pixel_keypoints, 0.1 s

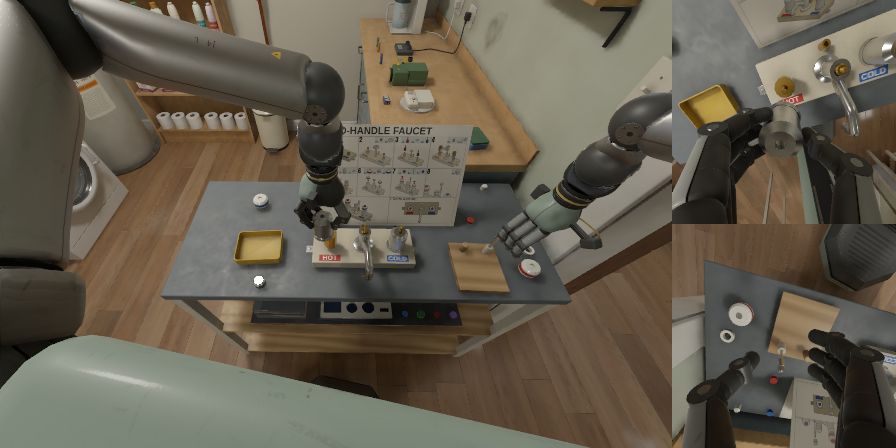R 442 40 616, 0 60 80, -95 25 -19, 56, tips 0 -38 145, 23 36 147, 0 36 147, -23 35 147. L -28 -9 615, -1 58 81, 91 35 -23, 41, tips 0 27 145, 23 -21 145, 0 -31 147, -23 -23 146. Base. Head 11 53. Camera 678, 0 -60 -80

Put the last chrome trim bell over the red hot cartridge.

R720474499t500499500i500500500m500500500r500500500 L488443507498502508480491503t500488497i500501499m500515497r500503499
